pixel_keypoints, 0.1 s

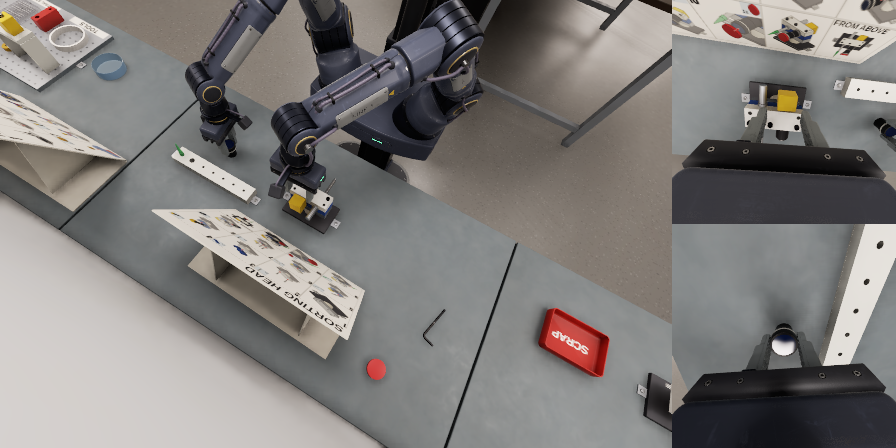R -312 -229 892, -8 39 92, -35 85 -39, 36. L -88 -78 733, -8 38 92, -87 -47 11, 48. Base. Camera 1648, 9 -39 -92

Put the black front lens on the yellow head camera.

R382338501394378493391385509 L458412516450445513471462514 B500500500
